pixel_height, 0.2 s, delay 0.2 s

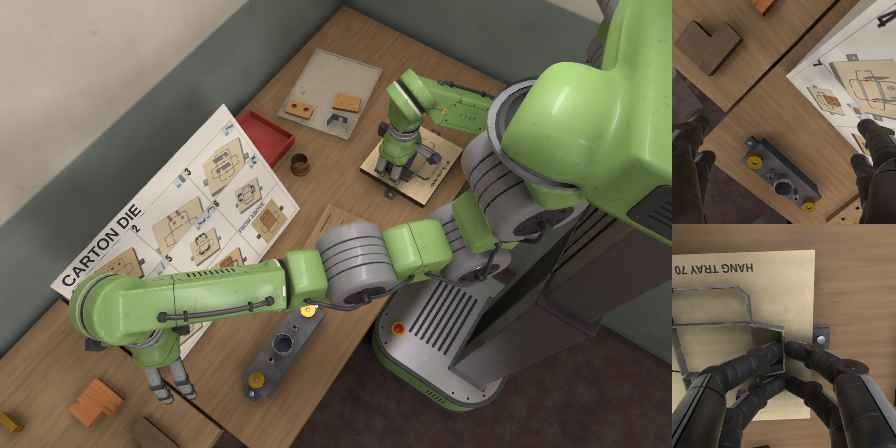R 130 944 582, -1 100 -1, -58 -1 -81, 0, tips 18 -7 146, 18 8 147, -18 8 146, -18 -6 146. L -263 815 159, 0 100 0, -18 0 98, 126, tips 18 74 147, 18 -74 147, -18 -74 147, -18 74 147. Base. Camera 979, 0 90 43, 100 0 0

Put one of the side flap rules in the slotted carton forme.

R393170035500500500513t500494500i500507500m500505500r500493500 L176349164 B500500500
